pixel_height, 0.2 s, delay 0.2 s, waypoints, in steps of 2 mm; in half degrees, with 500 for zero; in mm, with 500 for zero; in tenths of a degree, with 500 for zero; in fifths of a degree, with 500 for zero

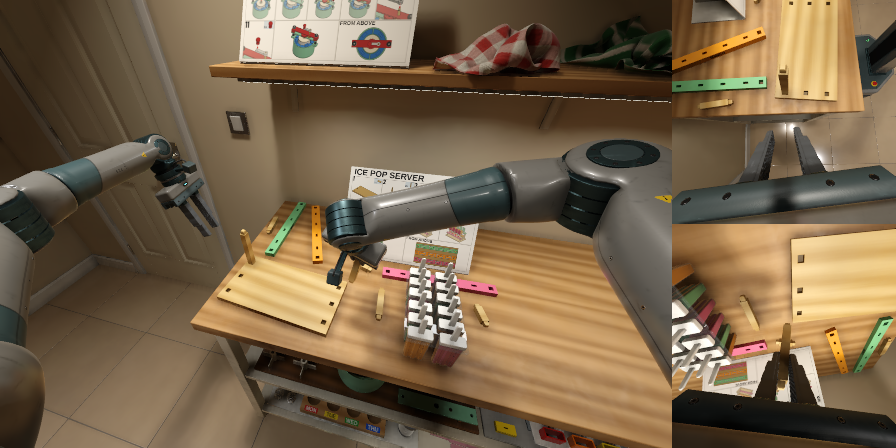R 60 472 476, 15 83 54, -84 -17 51, 17. L -393 495 630, 31 95 -5, -14 0 -99, 36. Base. Head 14 37. Camera 1491, 0 61 80, 100 0 0

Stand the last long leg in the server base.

R337263494501479477484 L209227498500500499500 B499500500 E500501
